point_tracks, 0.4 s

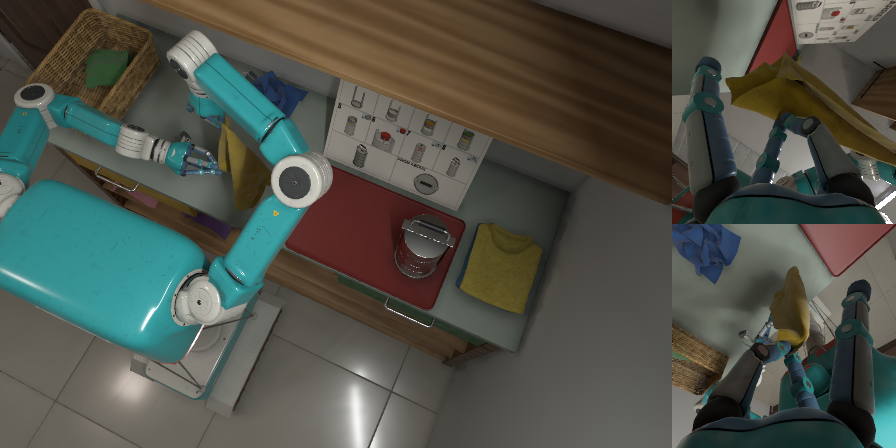R -251 -225 1094, 1 34 94, -41 86 -30, 0, tips 0 1 122, 83 0 119, 0 7 128, -76 0 122. L -304 -138 1286, 93 30 22, 30 -95 4, 0, tips 0 4 124, 82 0 119, 0 -3 127, -85 0 118. Base. Camera 1330, 0 -34 -94
0: (205.7, 87.0, 0.981)
1: (221.9, 116.0, 1.097)
2: (217.4, 123.3, 1.091)
3: (0.000, 0.001, 0.122)
4: (0.083, 0.000, 0.119)
5: (0.000, 0.007, 0.128)
6: (-0.076, 0.000, 0.122)
10: (169.3, 153.2, 1.260)
11: (217.4, 165.2, 1.287)
12: (215.0, 172.6, 1.286)
13: (0.000, 0.004, 0.124)
14: (0.082, 0.000, 0.119)
15: (0.000, -0.003, 0.127)
16: (-0.085, 0.000, 0.118)
base: (0.000, 0.000, 0.000)

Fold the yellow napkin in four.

0: (205.5, 87.9, 0.981)
1: (221.7, 116.8, 1.097)
2: (217.2, 124.3, 1.091)
3: (0.000, 0.025, 0.100)
4: (0.085, 0.000, 0.117)
5: (0.000, -0.041, 0.085)
10: (167.7, 151.7, 1.257)
11: (215.9, 164.3, 1.285)
12: (213.3, 171.7, 1.284)
13: (0.000, -0.025, 0.099)
14: (0.075, 0.000, 0.122)
15: (0.000, 0.041, 0.085)
